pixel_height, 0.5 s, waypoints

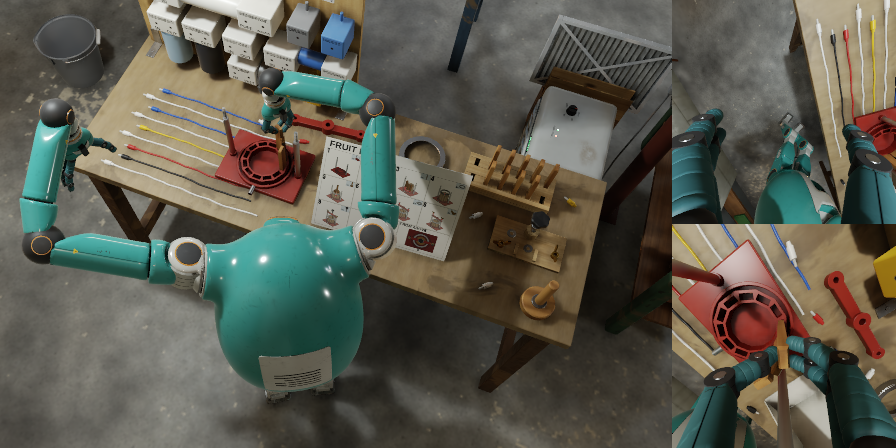R -131 1601 1100, 2 100 5, 79 -5 62, 6, tips 0 -12 144, 12 10 146, -12 10 146. L -609 1456 872, 0 100 1, 66 -1 75, 126, tips 0 75 145, 12 -74 147, -12 -74 147. Base. Camera 1771, 2 90 44, 100 -3 0

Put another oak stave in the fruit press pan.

R278131147500500500494t500526486i500479489m500478489 L089165315
